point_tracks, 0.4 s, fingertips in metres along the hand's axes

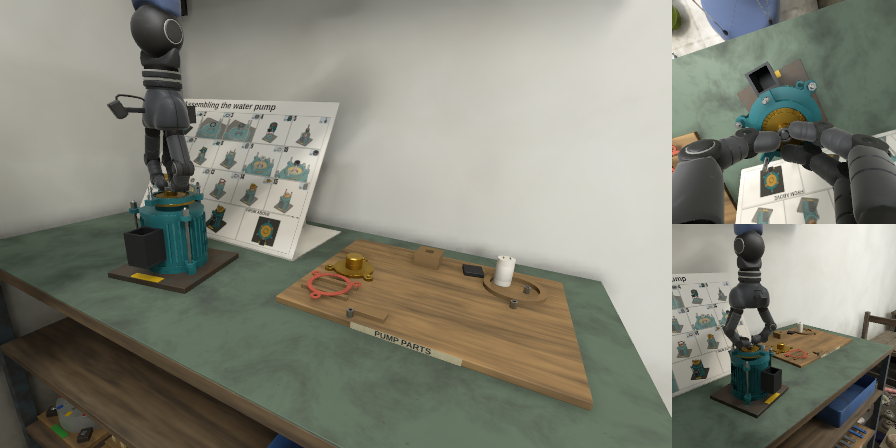R -305 -64 631, -5 95 31, -67 -26 69, 4, tips 0 -16 157, 15 14 158, -15 7 159. Base. Camera 303, 4 -95 -30
0: (166.0, 122.7, 0.594)
1: (174.9, 190.4, 0.623)
2: (170.6, 188.0, 0.640)
3 thumb: (0.000, -0.016, 0.157)
4 index: (0.015, 0.014, 0.158)
5 middle: (-0.015, 0.007, 0.159)
base: (0.000, 0.000, 0.000)

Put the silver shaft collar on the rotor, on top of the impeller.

0: (166.4, 118.3, 0.596)
1: (175.2, 185.9, 0.625)
2: (171.8, 184.1, 0.639)
3 thumb: (0.000, -0.014, 0.157)
4 index: (0.015, 0.012, 0.158)
